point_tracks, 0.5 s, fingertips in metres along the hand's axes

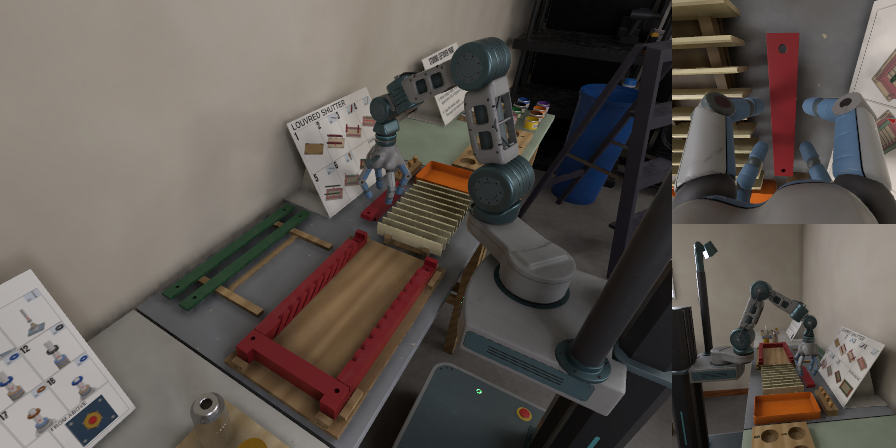R 147 -99 1220, 4 83 56, -19 -55 82, 74, tips 0 -47 157, 46 0 157, 0 46 157, -46 0 157. Base. Camera 696, 1 -81 -59
0: (384.2, 154.5, 1.152)
1: (387.6, 198.2, 1.182)
2: (378.7, 183.5, 1.258)
3 thumb: (0.000, -0.047, 0.157)
4 index: (0.046, 0.000, 0.157)
5 middle: (0.000, 0.046, 0.157)
6 ring: (-0.046, 0.000, 0.157)
base: (0.000, 0.000, 0.000)

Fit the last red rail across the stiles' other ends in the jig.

0: (381.4, 154.7, 1.154)
1: (386.6, 198.3, 1.180)
2: (377.7, 184.3, 1.258)
5 middle: (0.000, 0.047, 0.157)
base: (0.000, 0.000, -0.001)
